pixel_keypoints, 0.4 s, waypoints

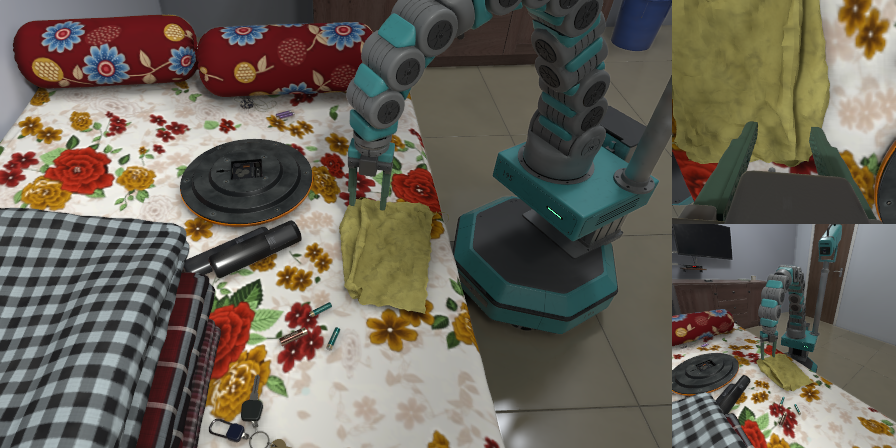R 64 -46 1052, -1 71 71, -98 -15 14, 50. Camera 771, -1 -71 -70

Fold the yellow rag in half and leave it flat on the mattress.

R545421469549494474534491468
